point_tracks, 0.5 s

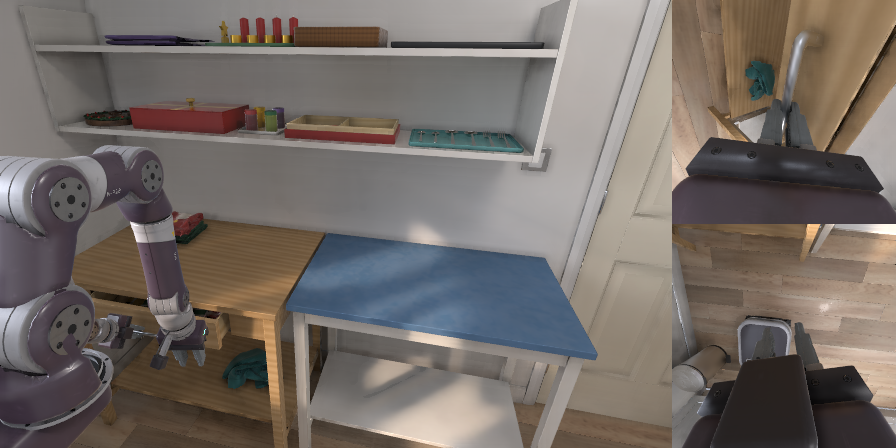R -345 324 889, -3 77 63, 100 0 5, 31. L -639 347 1192, 17 30 94, 16 -95 27, 12. Base. Camera 1537, 1 -91 -42
0: (179.9, 327.8, 0.814)
1: (180.8, 357.7, 0.888)
2: (202.3, 357.4, 0.891)
10: (108.8, 329.7, 1.079)
11: (138.1, 325.6, 1.196)
12: (135.0, 335.7, 1.187)
base: (0.000, 0.000, 0.000)

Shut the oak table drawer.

0: (179.9, 327.8, 0.814)
1: (180.8, 357.7, 0.888)
2: (202.2, 357.4, 0.891)
10: (122.3, 319.4, 1.128)
11: (149.3, 315.5, 1.245)
12: (147.8, 321.7, 1.241)
